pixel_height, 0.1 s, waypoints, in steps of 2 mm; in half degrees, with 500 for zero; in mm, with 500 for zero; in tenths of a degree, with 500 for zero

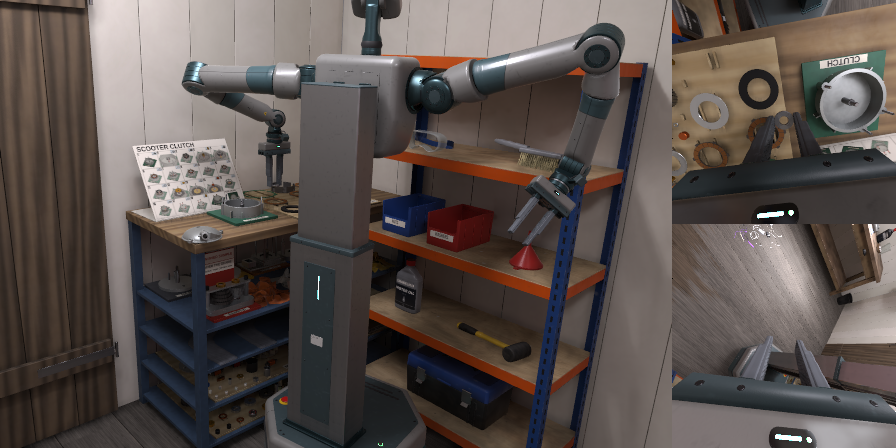R 523 443 1488, -61 71 -35, -78 -60 17, 42. L -230 492 2260, 1 100 -1, -73 0 -69, 35. Base. Camera 1470, 1 28 96, 100 -4 0

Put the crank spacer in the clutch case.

R519234514500500500501 L253186486501500501490 B500500500
